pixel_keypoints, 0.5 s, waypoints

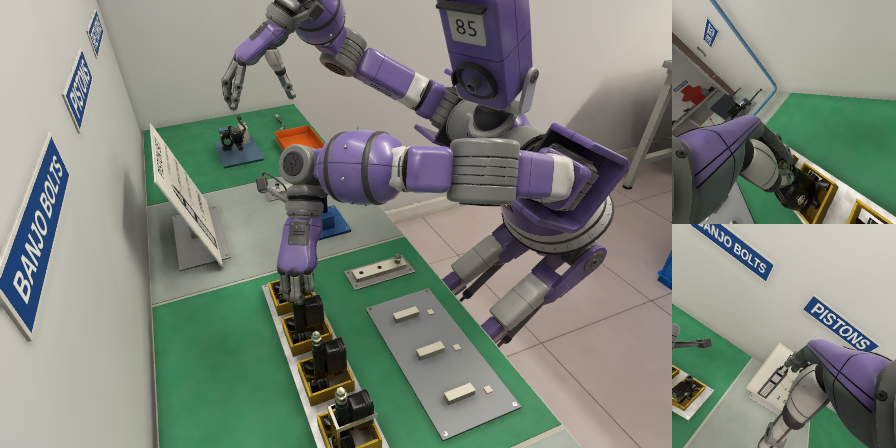R -146 -249 866, 4 80 59, -94 24 -26, 96, tips 15 -12 123, 21 106 124, 4 106 125, -13 107 122. L -70 120 781, 5 80 59, 11 -60 80, 5, tips 15 -38 124, 25 -58 126, 6 -57 125, -10 -40 63. Base. Camera 1491, -4 -80 -59

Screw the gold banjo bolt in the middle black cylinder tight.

R417216500 L455520500466596491456600511t502486495i498510496m500505498r500499496 B500500500
